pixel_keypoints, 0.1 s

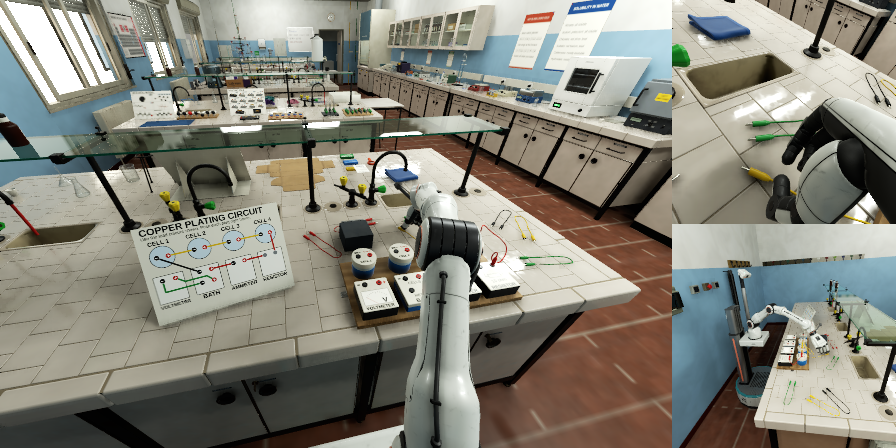R 323 9 1105, -25 63 74, 77 -33 55, 6, tips 24 47 155, 25 87 157, 9 61 105, -14 57 94, -30 55 84. Base. Camera 1599, 0 -81 -59

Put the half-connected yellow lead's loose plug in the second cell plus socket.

R585475501569504502573501501t500500500i500500500m500500500r500500500l500500500 B500500500
